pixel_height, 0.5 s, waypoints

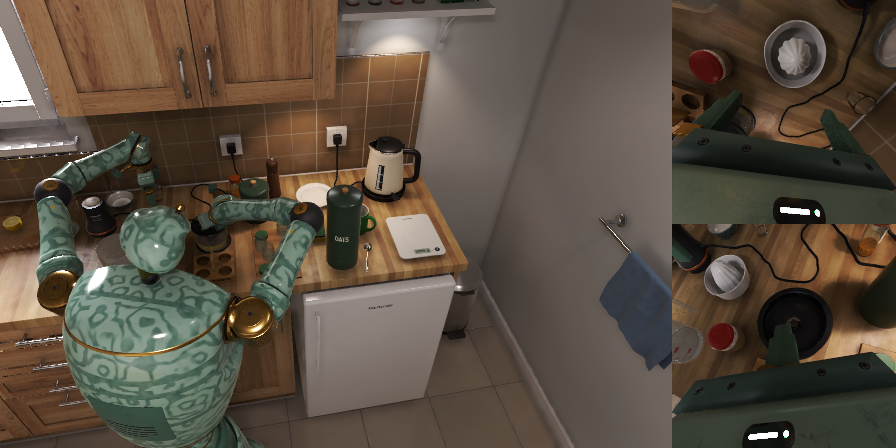R -404 1086 1216, -46 71 54, 76 0 65, 0. L -609 1050 1297, 0 100 1, -37 -1 93, 110. Base. Camera 1215, 2 67 74, 100 -2 0

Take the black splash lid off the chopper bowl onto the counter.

R208220130501500500501 L191202146501467499500 B500500500
